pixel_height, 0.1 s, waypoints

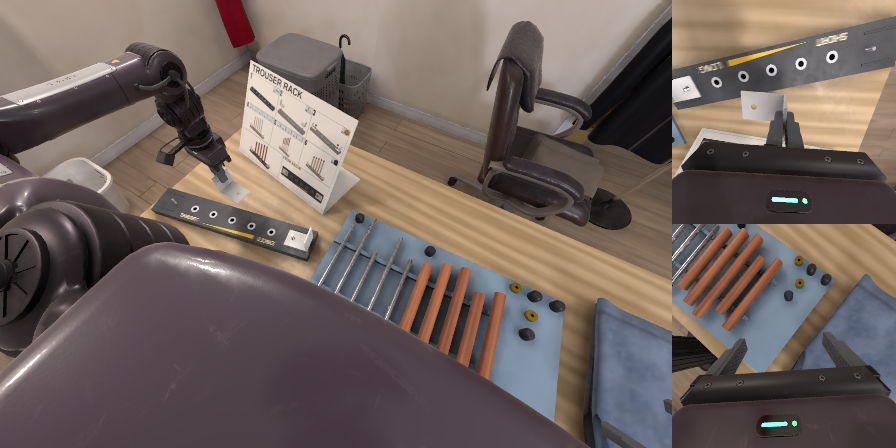R 481 500 -68, -12 87 48, 97 0 24, 110. L -312 540 458, 1 100 -1, -82 1 57, 4. Base. Head 31 60. Camera 694, 0 87 50, 100 0 0

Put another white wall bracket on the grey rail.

R645421194500501500500 L200174149501483501496 B500500500 E495500
